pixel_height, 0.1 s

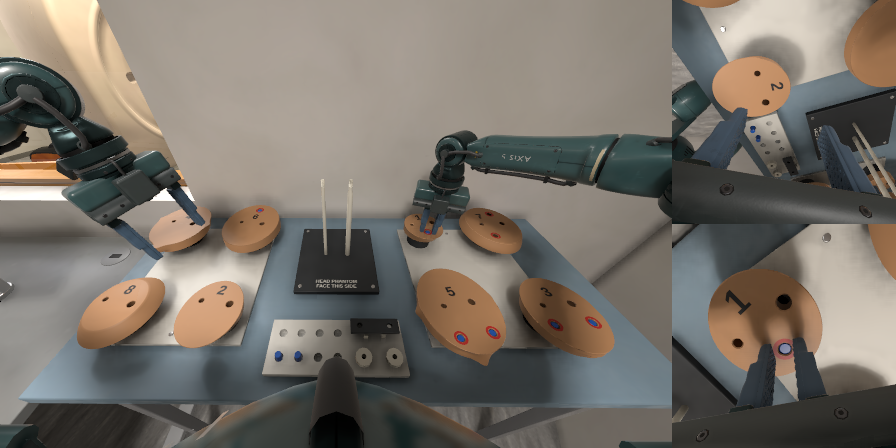R 241 382 438, 0 100 0, 94 0 -34, 19. L -263 251 272, 26 97 0, 49 -13 86, 70. Base. Head 0 40. Camera 458, 0 64 76, 100 0 0

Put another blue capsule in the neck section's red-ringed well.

R428227075500500500507 L175233207500500500500 B500500500
